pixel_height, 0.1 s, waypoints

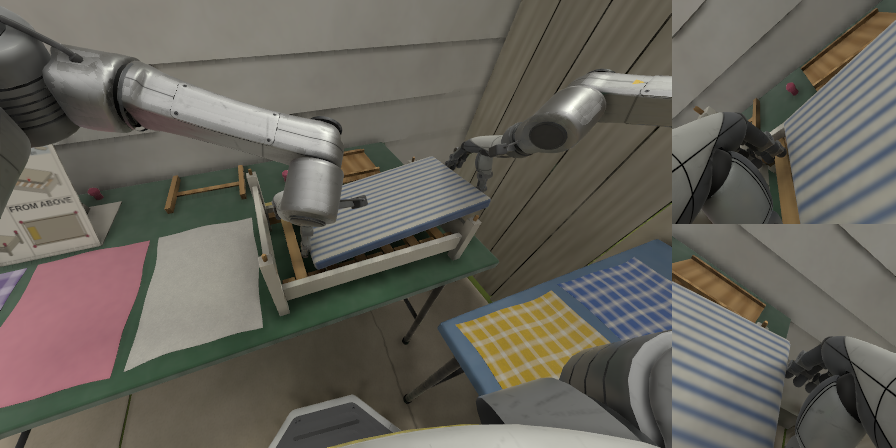R 322 360 499, 0 100 7, -21 -7 98, 103, tips 9 -6 133, 25 114 134, 7 113 135, -11 113 132. L -85 402 362, -10 99 4, 44 8 -90, 101, tips 9 6 133, 25 -109 136, 6 -113 135, -11 -113 131. Base. Head -12 46. Camera 508, 0 72 69, 100 0 0

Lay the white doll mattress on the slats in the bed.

R461180148500501500501t500499500i501500500m500500500r500500500 L299229108500498499499t500500501i500497498 B500500500 E504500
